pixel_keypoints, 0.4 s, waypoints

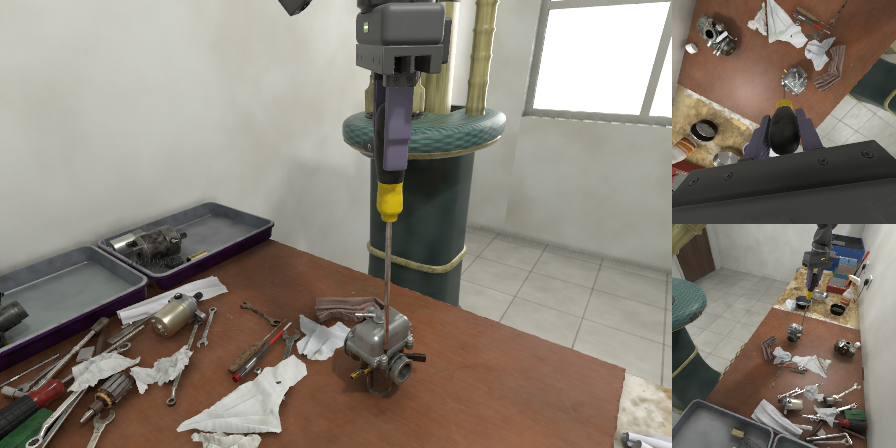R 51 -70 382, 2 91 42, -13 -42 90, 33. Camera 437, -3 -91 -41

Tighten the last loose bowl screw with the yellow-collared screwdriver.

R558180501543400520559383486
